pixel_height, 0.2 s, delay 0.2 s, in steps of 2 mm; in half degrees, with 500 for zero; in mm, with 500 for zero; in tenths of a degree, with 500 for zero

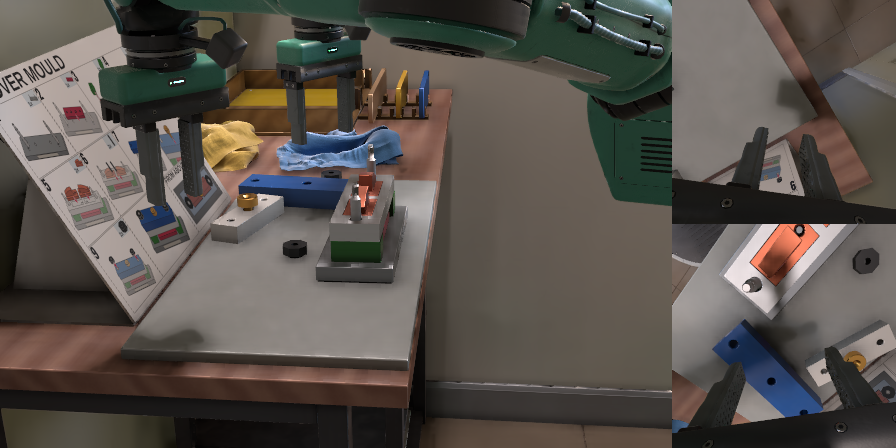R -28 310 1222, 0 100 -1, -72 -1 -70, 74. L -166 274 872, 0 100 0, -78 0 -63, 30. Base. Camera 1298, -1 34 94, 100 3 0

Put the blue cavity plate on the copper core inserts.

R305144475500447499500 L173186512 B500500500
